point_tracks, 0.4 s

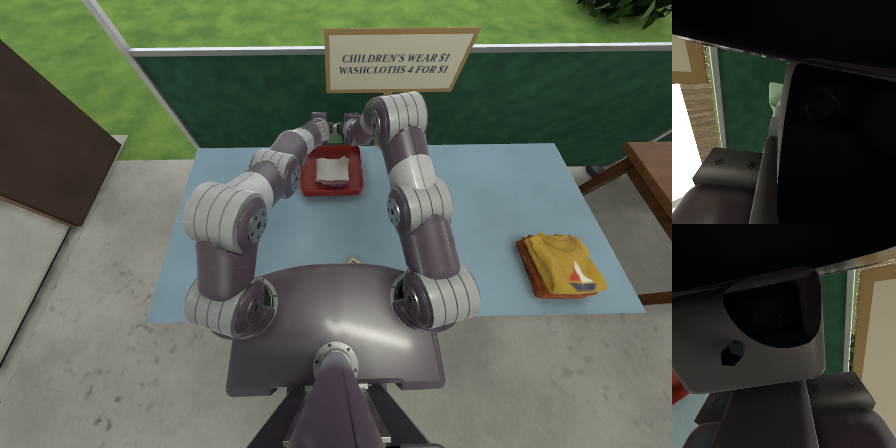R 36 -376 882, -16 -48 86, -2 -87 -49, 2. L -55 -375 881, 1 -47 88, 2 88 47, 3. Base. Camera 842, 0 -42 -91
0: (351.4, 128.4, 0.779)
1: (344.5, 127.2, 0.887)
2: (344.5, 121.1, 0.877)
10: (318.2, 127.8, 0.776)
11: (320.7, 127.4, 0.887)
12: (320.4, 121.0, 0.876)
base: (0.000, 0.000, 0.000)

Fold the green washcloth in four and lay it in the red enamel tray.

0: (351.4, 128.4, 0.778)
1: (344.5, 127.0, 0.887)
2: (344.5, 121.3, 0.877)
10: (318.2, 128.0, 0.775)
11: (320.8, 127.2, 0.886)
12: (320.5, 121.5, 0.876)
